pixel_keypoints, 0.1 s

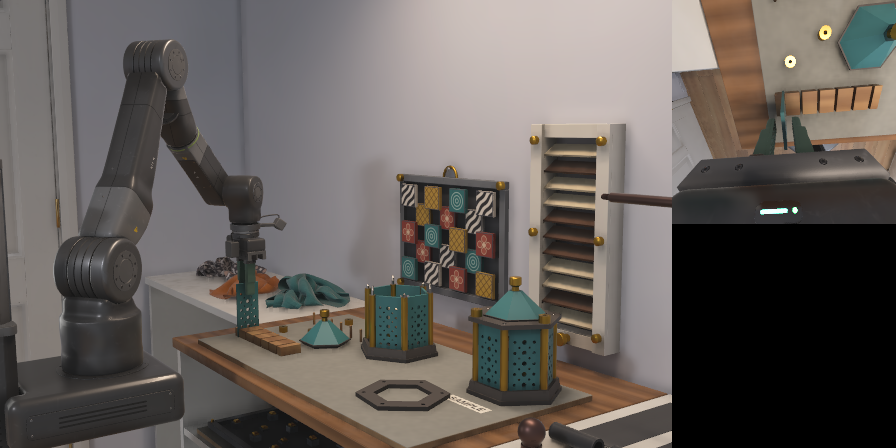R -206 149 1919, 1 99 12, 55 10 -83, 22. Base. Camera 1325, -1 -99 -12

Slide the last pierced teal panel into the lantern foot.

R409518500408593495413595505 B500500500
